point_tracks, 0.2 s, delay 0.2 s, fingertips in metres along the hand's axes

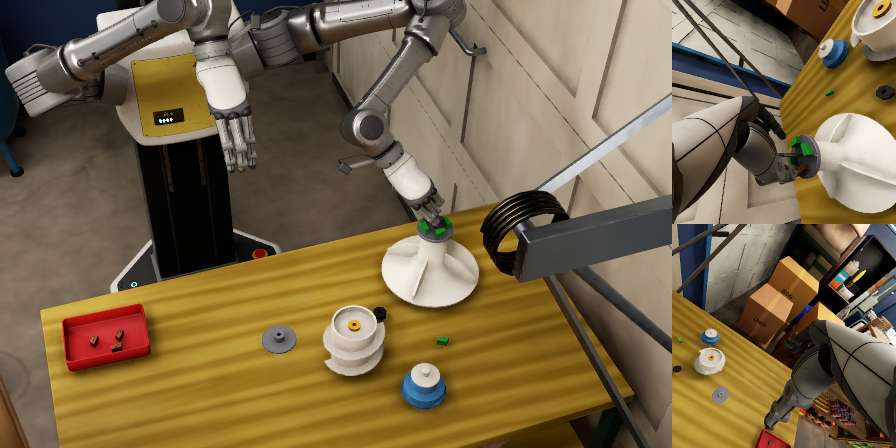R -170 -144 1584, -1 71 71, 33 67 -67, 104, tips 9 -10 133, 25 112 135, 7 113 135, -11 113 131. L 190 -25 1926, 42 45 79, -51 -60 62, 29, tips 13 -19 134, 16 -82 136, 7 -47 80, -11 -44 71. Base. Camera 1544, 1 -71 -70
0: (231.9, 83.0, 1.499)
1: (227.6, 118.4, 1.625)
2: (245.9, 162.1, 1.542)
3 thumb: (0.009, -0.010, 0.133)
4 index: (0.025, 0.112, 0.135)
5 middle: (0.007, 0.113, 0.135)
6 ring: (-0.011, 0.113, 0.131)
10: (404.6, 183.7, 1.831)
11: (418.6, 204.4, 1.941)
12: (432.1, 218.2, 1.911)
13 thumb: (0.013, -0.019, 0.134)
14 index: (0.016, -0.082, 0.136)
15 middle: (0.007, -0.047, 0.080)
16 ring: (-0.011, -0.044, 0.071)
base: (0.000, 0.000, 0.000)

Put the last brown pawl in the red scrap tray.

0: (231.9, 82.7, 1.499)
1: (227.7, 118.1, 1.625)
2: (245.9, 161.8, 1.543)
10: (417.4, 169.4, 1.811)
11: (418.6, 192.8, 1.925)
12: (437.4, 203.8, 1.902)
13 thumb: (0.014, -0.018, 0.134)
